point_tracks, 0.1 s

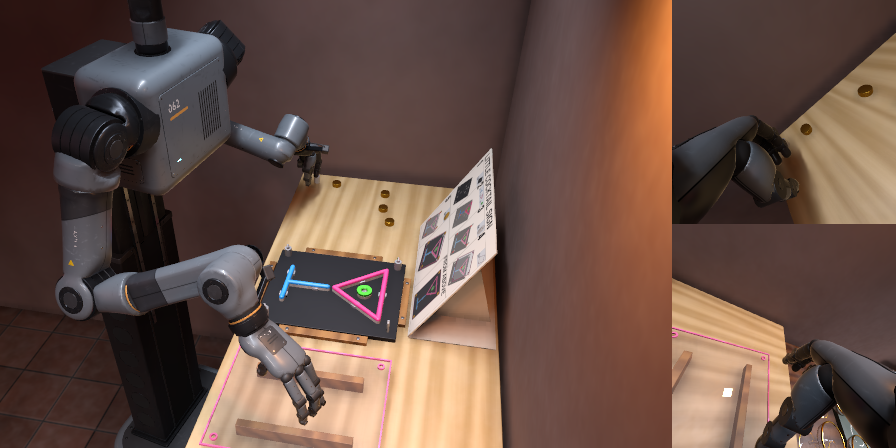R -80 275 1039, -1 80 60, 80 36 -48, 96, tips 17 -13 122, 29 106 123, 6 107 125, -18 107 121. L -72 -135 1756, -2 81 58, -26 56 -79, 30, tips 16 -24 124, 26 -70 124, 6 -70 124, -13 -40 67. Base. Camera 1006, 1 -81 -59
0: (284.5, 336.5, 0.967)
1: (262.1, 369.2, 1.067)
2: (314.5, 402.8, 1.011)
3: (0.017, -0.013, 0.122)
4: (0.029, 0.106, 0.123)
5: (0.006, 0.107, 0.125)
6: (-0.018, 0.107, 0.121)
10: (309.6, 138.3, 1.686)
11: (307.3, 180.2, 1.736)
12: (312.4, 171.4, 1.776)
13: (0.016, -0.024, 0.124)
14: (0.026, -0.070, 0.124)
15: (0.006, -0.070, 0.124)
16: (-0.013, -0.040, 0.067)
base: (0.000, 0.000, 0.000)

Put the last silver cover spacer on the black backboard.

0: (284.7, 336.3, 0.967)
1: (262.3, 369.0, 1.067)
2: (314.7, 402.6, 1.011)
4: (0.029, 0.106, 0.124)
10: (313.1, 131.5, 1.722)
11: (312.3, 172.9, 1.772)
12: (314.5, 164.1, 1.813)
15: (0.006, -0.071, 0.124)
16: (-0.013, -0.040, 0.066)
